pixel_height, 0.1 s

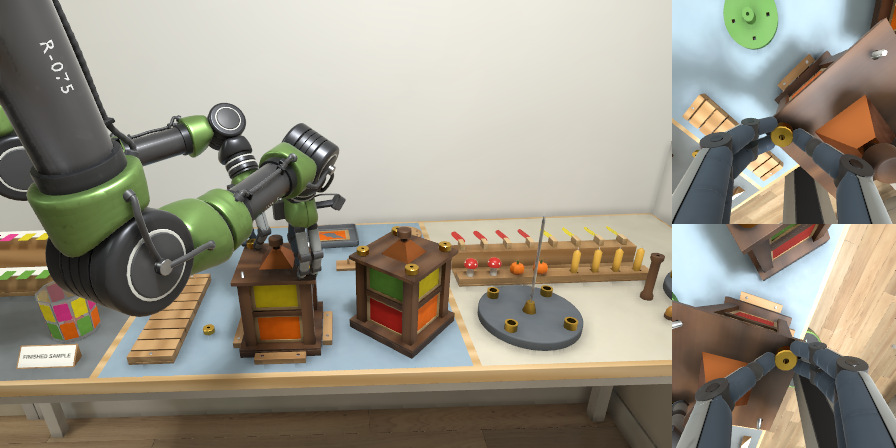R -76 433 757, 2 100 -5, 41 -6 -91, 15, tips 0 -17 144, 12 15 146, -12 16 146. L -189 433 870, -4 100 4, 66 5 -75, 16, tips 0 17 144, 12 -16 146, -12 -16 146. Base. Camera 624, -2 42 91, 100 4 0

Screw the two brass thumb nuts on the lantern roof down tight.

R304264191501564499485t500515494i500489496m500487495 L251240191500565500486t500489496i500510497m500508497 B500500500
